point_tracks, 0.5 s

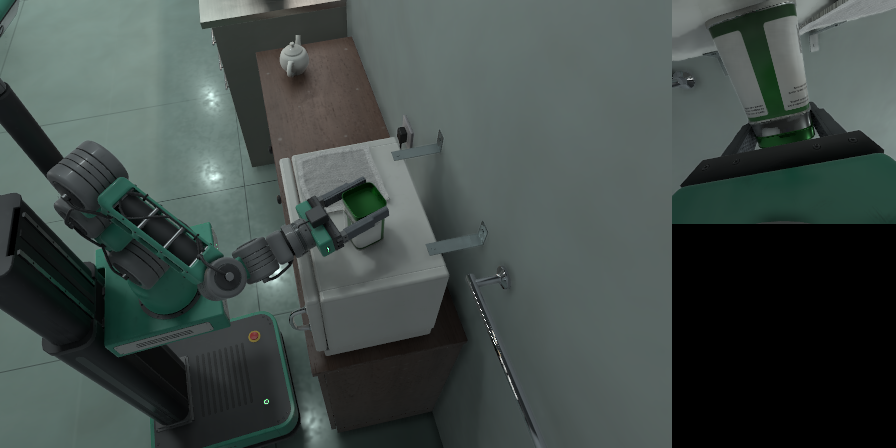R 71 -52 961, 87 -47 15, -47 -71 52, 77. Camera 2020, -5 -57 -82
0: (318.3, 225.1, 0.943)
1: (382.8, 213.9, 0.935)
2: (358.2, 181.1, 0.986)

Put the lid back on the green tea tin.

0: (316.9, 214.4, 0.913)
1: (382.2, 201.0, 0.908)
2: (359.3, 171.1, 0.954)
